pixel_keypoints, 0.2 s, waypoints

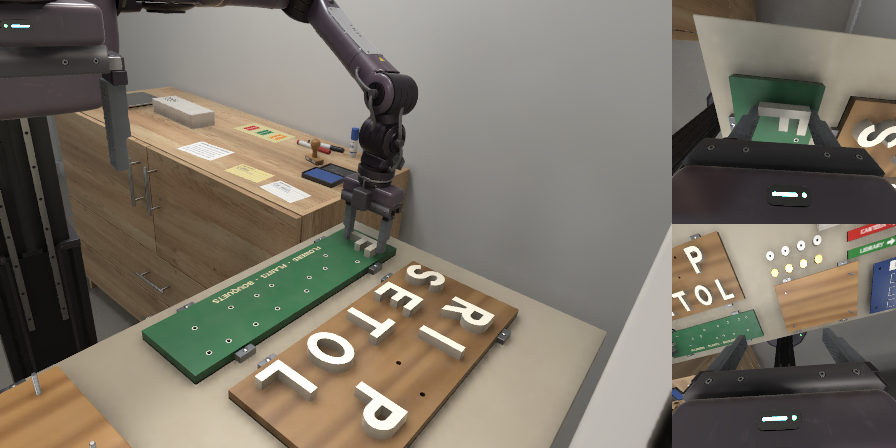R -234 -46 382, -9 88 46, -76 24 -61, 110. L 56 31 955, -13 90 42, 78 35 -52, 69. Base. Camera 479, 9 -88 -46

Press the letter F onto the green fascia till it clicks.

R172167500 L537438500550537495507509504 B501500500
